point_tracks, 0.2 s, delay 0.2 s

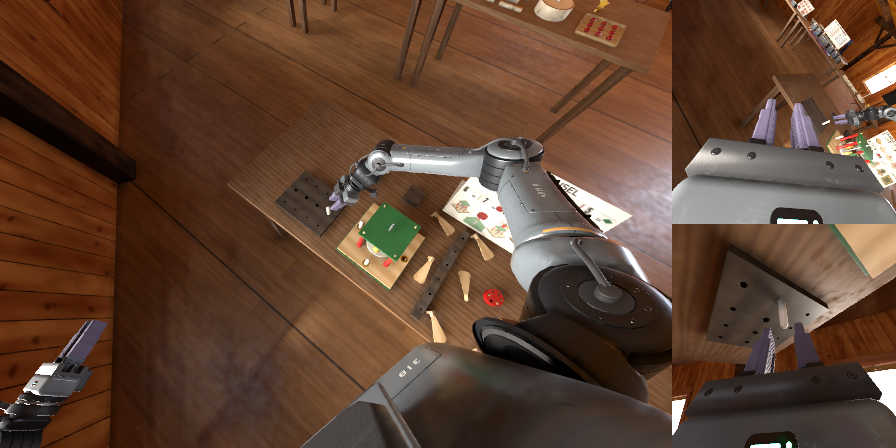R -6 -80 853, -49 38 78, 13 92 -36, 30. L -555 237 513, 8 -77 63, 88 -25 -41, 24. Base. Head -35 69. Camera 873, 0 -36 -93
0: (350.5, 186.0, 0.759)
1: (332.5, 196.2, 0.862)
2: (334.1, 207.9, 0.844)
10: (45.6, 391.7, 0.437)
11: (96.8, 325.9, 0.504)
12: (88.6, 326.9, 0.522)
base: (0.000, 0.000, 0.000)
head: (-0.611, 1.200)

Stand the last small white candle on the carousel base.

0: (345.9, 193.2, 0.799)
1: (329.0, 201.8, 0.902)
2: (330.4, 213.1, 0.884)
10: (45.5, 391.9, 0.437)
11: (96.8, 326.0, 0.504)
12: (88.5, 327.0, 0.522)
